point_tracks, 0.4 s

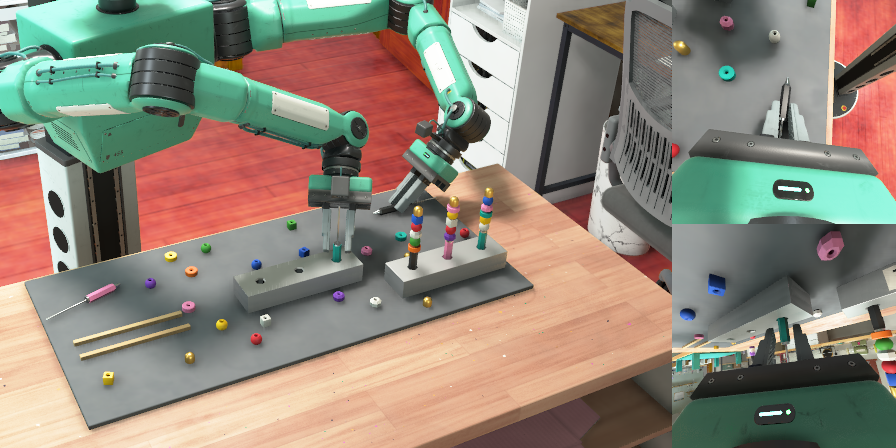R 2 37 1713, -5 97 -26, 100 5 0, 27. L 124 -42 1928, -63 77 13, -46 -50 74, 14. Camera 1035, 4 -84 -54
0: (339.7, 178.7, 1.744)
1: (322.9, 243.5, 1.713)
2: (349.6, 244.9, 1.713)
10: (437.2, 154.6, 1.912)
11: (393.6, 197.7, 1.940)
12: (402.2, 206.0, 1.916)

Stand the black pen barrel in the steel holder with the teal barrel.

0: (330.2, 158.7, 1.742)
1: (310.8, 223.9, 1.721)
2: (339.0, 225.9, 1.719)
10: (429.7, 141.5, 1.872)
11: (388.5, 187.2, 1.910)
12: (395.7, 194.9, 1.886)
